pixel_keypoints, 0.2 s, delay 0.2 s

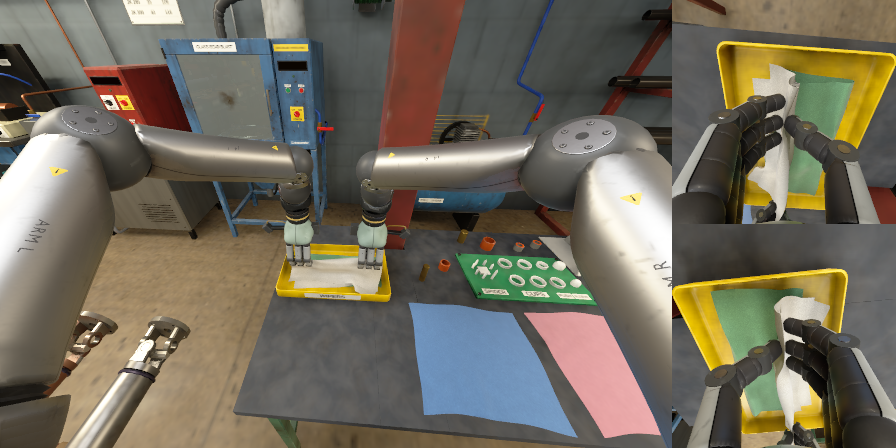R 94 110 658, -1 81 58, -7 58 -81, 0, tips 0 -10 143, 23 9 147, 0 8 144, -23 8 147. L -99 103 668, 0 81 59, 7 -58 81, 0, tips 0 9 144, 23 -8 147, 0 -8 145, -23 -8 147. Base. Head 6 37. Camera 560, 0 -79 -61

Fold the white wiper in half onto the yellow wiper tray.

R534507548530553533530556544t500503499i500500500m500493497r500500499 L464503547469547538467554538t500492496i500500500m500508497r500500500 B500500500
